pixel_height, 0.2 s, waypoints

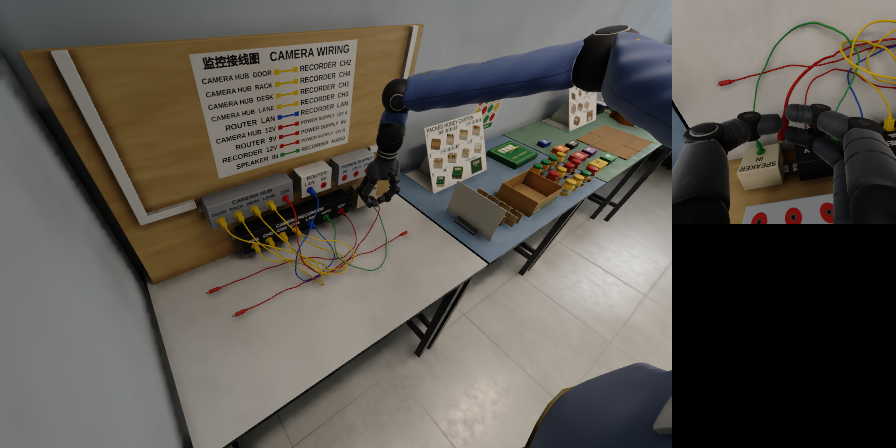R 177 636 810, -2 100 0, -95 -2 -32, 2, tips 0 -13 159, 15 10 159, -15 12 162. Base. Camera 822, 4 68 74, 100 -6 0

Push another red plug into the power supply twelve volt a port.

R372191207508473503498t500519487i500487492m500481489
